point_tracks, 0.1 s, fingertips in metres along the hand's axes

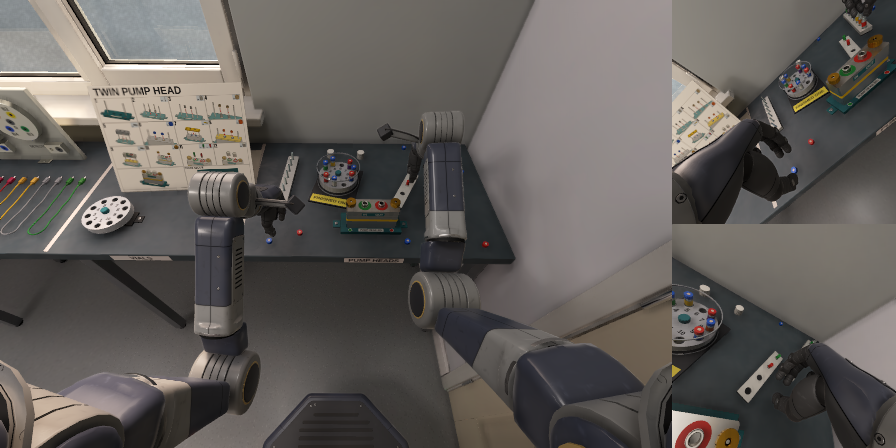R 204 -133 741, 0 61 79, 26 -76 59, 18, tips 15 30 124, 24 64 125, 6 63 125, -10 40 66, -22 39 60. L -140 -1 639, -1 62 78, -14 78 -62, 31, tips 15 -24 124, 24 -70 125, 6 -70 125, -10 -40 66, -22 -39 59. Base. Head 0 52. Camera 637, 0 -61 -79
0: (423.1, 134.4, 0.647)
1: (411.0, 178.1, 0.730)
2: (412.3, 168.6, 0.753)
3 thumb: (0.015, 0.030, 0.124)
4 index: (0.024, 0.064, 0.125)
5 middle: (0.006, 0.063, 0.125)
6 ring: (-0.010, 0.040, 0.066)
7 little: (-0.022, 0.039, 0.060)
10: (264.0, 184.3, 0.545)
11: (271.0, 231.2, 0.624)
12: (277.0, 214.1, 0.655)
13 thumb: (0.015, -0.024, 0.124)
14 index: (0.024, -0.070, 0.125)
15 middle: (0.006, -0.070, 0.125)
16 ring: (-0.010, -0.040, 0.066)
17 little: (-0.022, -0.039, 0.059)
base: (0.000, 0.000, 0.000)
head: (0.001, 0.907)

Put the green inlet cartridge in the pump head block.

0: (423.3, 134.4, 0.645)
1: (411.1, 178.2, 0.728)
2: (412.5, 168.8, 0.751)
4 index: (0.023, 0.064, 0.125)
7 little: (-0.021, 0.039, 0.059)
10: (263.8, 184.5, 0.544)
11: (270.9, 231.5, 0.622)
12: (276.9, 214.3, 0.653)
14 index: (0.024, -0.070, 0.126)
15 middle: (0.007, -0.070, 0.125)
17 little: (-0.021, -0.039, 0.059)
base: (0.009, 0.000, 0.000)
